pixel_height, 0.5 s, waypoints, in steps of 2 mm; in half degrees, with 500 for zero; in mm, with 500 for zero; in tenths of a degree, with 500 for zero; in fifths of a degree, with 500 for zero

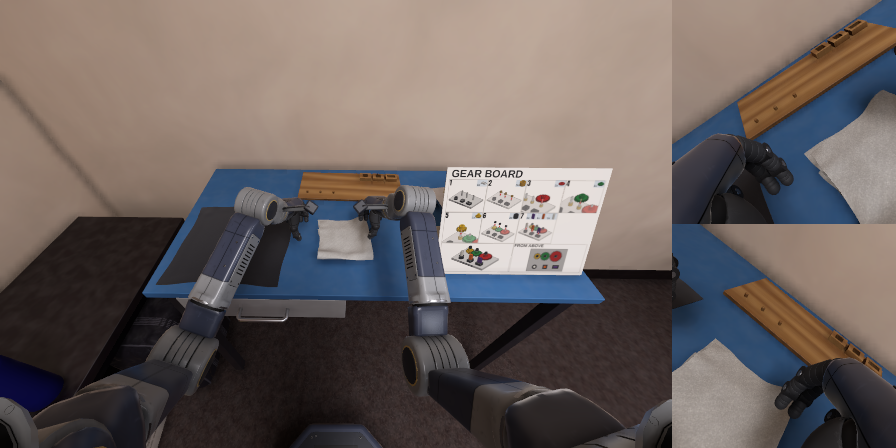R 91 545 518, -16 99 4, -20 -7 98, 54, tips 15 13 124, 24 81 125, 6 82 125, -10 40 66, -21 39 60. L -102 545 513, 16 99 6, -10 7 -99, 54, tips 15 -12 124, 24 -81 125, 6 -81 125, -10 -41 66, -22 -40 59. Base. Head 0 46. Camera 1478, 0 72 69, 100 0 0

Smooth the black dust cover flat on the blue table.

R375280454496488482499t500500500i500500500r500500499l500500500 L257281453493491517499t500500500i500499500r500500500l500500500
